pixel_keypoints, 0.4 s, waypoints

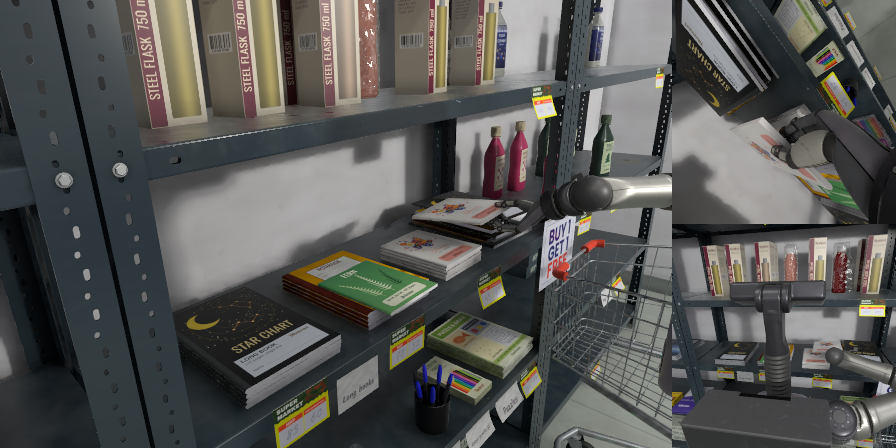R 366 -40 1056, -69 -38 62, -9 89 44, 4, tips 13 38 103, 18 54 104, 3 56 104, -11 57 102. Base. Camera 459, -5 -95 -32

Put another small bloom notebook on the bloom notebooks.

R707521459654487464652499461t502515492i499489497m500496499r500498499 B500500500
